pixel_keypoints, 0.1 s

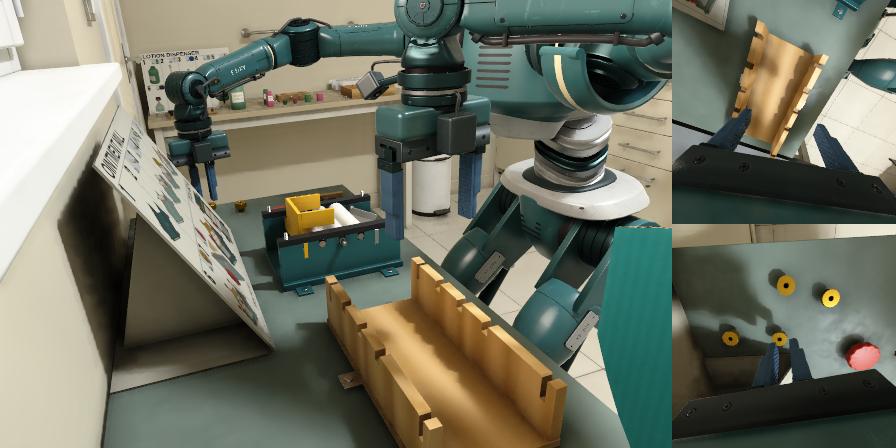R -258 -57 999, 7 92 38, 87 -24 42, 17. L 103 -8 538, 6 92 38, 87 -23 43, 87. Base. Camera 384, -6 -92 -38

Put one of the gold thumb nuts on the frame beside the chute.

R359378501359468501377463501 L596317501 B500500500
